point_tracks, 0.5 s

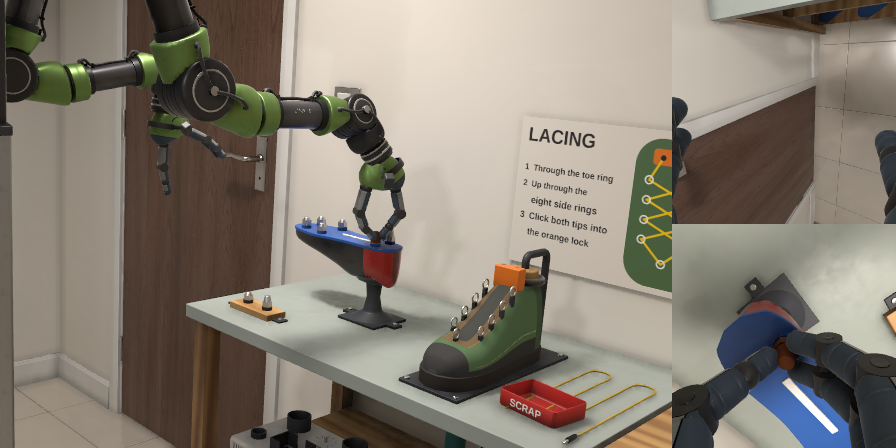R 81 16 1613, -7 98 19, -98 -3 -22, 4, tips 0 -12 145, 12 10 146, -12 9 146. L -321 -121 1829, 37 80 47, -71 57 -40, 126, tips 0 75 145, 12 -74 147, -12 -74 147. Base. Camera 1287, 6 -98 -19
0: (381.3, 170.9, 1.591)
1: (382.1, 231.3, 1.616)
2: (370.1, 230.9, 1.611)
3: (0.000, -0.012, 0.145)
4: (0.012, 0.010, 0.146)
5: (-0.012, 0.009, 0.146)
10: (166.7, 123.2, 1.772)
11: (166.0, 187.1, 1.799)
12: (217.1, 151.4, 1.858)
13: (0.000, 0.075, 0.145)
14: (0.012, -0.074, 0.147)
15: (-0.012, -0.074, 0.147)
base: (0.000, 0.000, 0.000)

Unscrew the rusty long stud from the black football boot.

0: (380.3, 171.2, 1.591)
1: (380.5, 231.3, 1.617)
2: (371.1, 231.4, 1.611)
3: (0.000, -0.002, 0.141)
4: (0.012, 0.005, 0.144)
5: (-0.012, 0.003, 0.144)
10: (166.6, 123.2, 1.772)
11: (166.0, 187.1, 1.799)
12: (217.1, 151.4, 1.858)
